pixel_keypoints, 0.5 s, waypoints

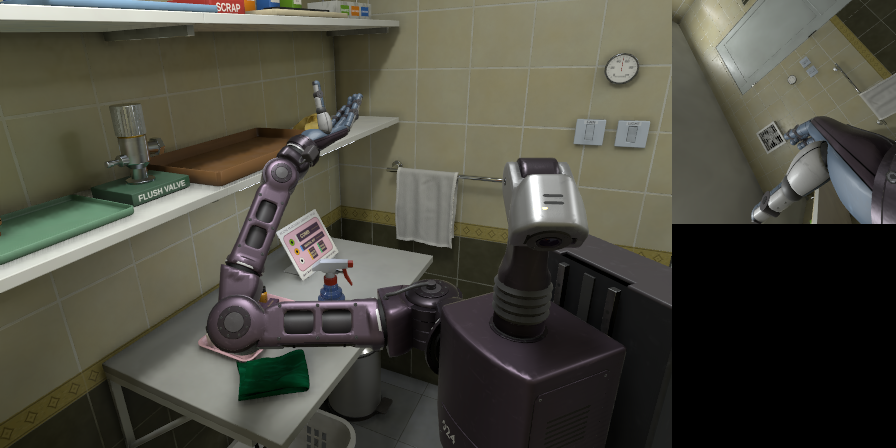R 4 -246 859, 12 -99 -5, 78 7 62, 81, tips 13 -10 103, 18 89 104, 3 90 105, -10 90 102, -24 88 86. Base. Camera 1564, -4 -93 -37

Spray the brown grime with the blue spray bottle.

R477464569460377634501399610t500500500i500500500m500500500r500502501l500500500 B500500500
